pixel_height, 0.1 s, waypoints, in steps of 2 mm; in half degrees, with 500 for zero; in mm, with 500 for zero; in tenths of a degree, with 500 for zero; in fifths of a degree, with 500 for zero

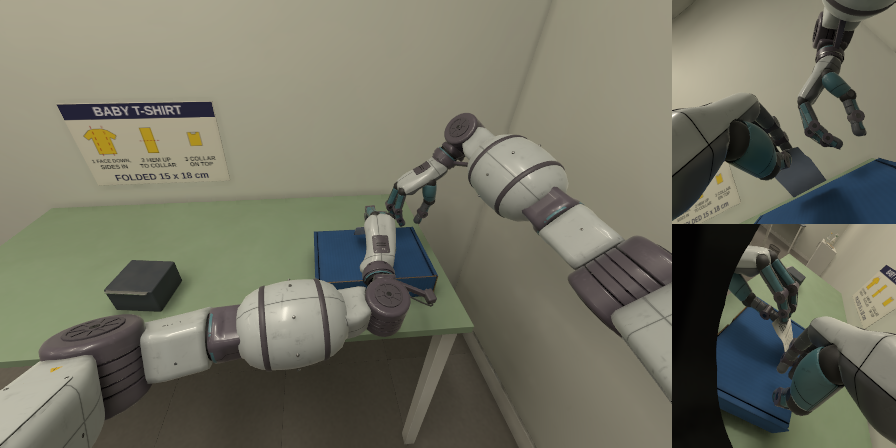R 204 450 673, 0 100 0, -100 0 -8, 25, tips 21 35 153, 30 81 155, 5 81 154. L 99 434 603, -3 47 88, 4 88 -47, 0, tips 22 -55 151, 30 -71 154, 6 -72 153. Base. Head -5 35. Camera 1383, 0 57 82, 100 0 0

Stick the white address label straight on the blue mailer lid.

R408217466500500500500t500500500i500499500m500500500 L374229471500500500501t500497499i500504499m500501499 B500500500 E498501
